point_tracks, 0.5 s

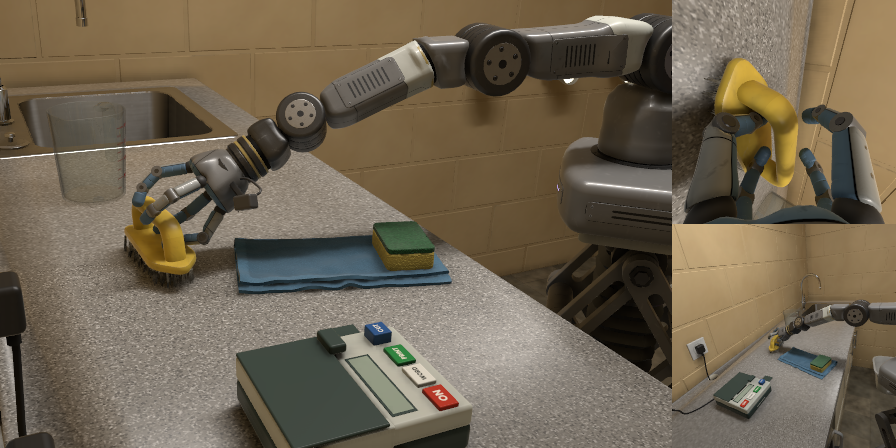R -231 -3 934, -81 57 -11, -58 -80 14, 53, tips 0 -31 123, 34 0 123, 0 35 123, -31 0 123. Camera 428, 4 -93 -38
0: (232.9, 168.0, 0.947)
1: (171.0, 243.3, 0.929)
2: (140.2, 198.1, 0.939)
3: (0.000, -0.031, 0.123)
4: (0.034, 0.000, 0.123)
5: (0.000, 0.035, 0.123)
6: (-0.031, 0.000, 0.123)

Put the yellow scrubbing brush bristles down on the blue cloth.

0: (233.0, 167.9, 0.947)
1: (167.5, 238.0, 0.929)
2: (143.7, 203.2, 0.938)
3: (0.000, -0.020, 0.126)
4: (0.028, 0.000, 0.125)
5: (0.000, 0.028, 0.125)
6: (-0.025, 0.000, 0.125)
